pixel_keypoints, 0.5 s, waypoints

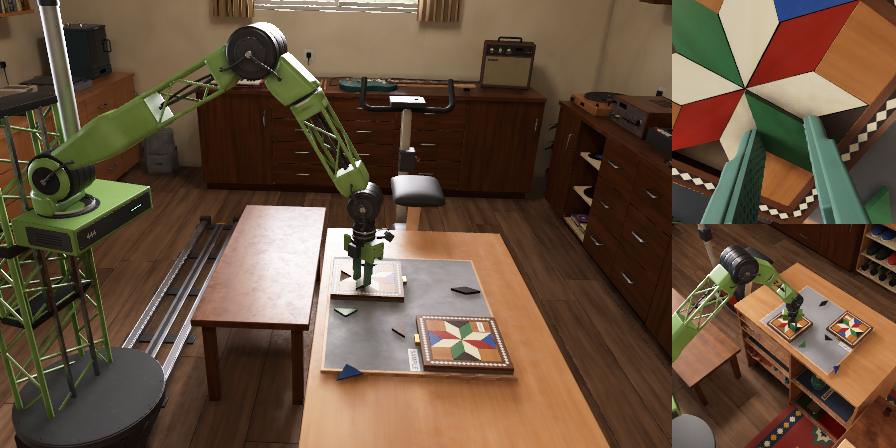R 73 163 1558, -2 91 42, 66 32 -68, 30. Base. Camera 831, 2 -91 -42

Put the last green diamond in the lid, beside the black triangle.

R526531501517581504533594498 B500500500
